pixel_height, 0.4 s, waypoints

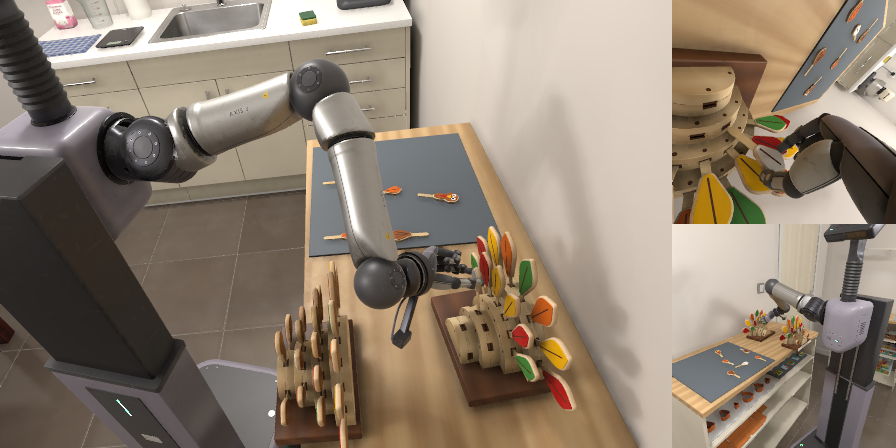R 159 567 480, 95 32 1, -13 35 93, 16, tips 13 19 104, 12 58 105, 6 37 56, -9 36 50. Base. Camera 712, -7 67 74, 99 11 0

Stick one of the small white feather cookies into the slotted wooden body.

R471279136500499500485t500504499i501496499m500500500r500500500
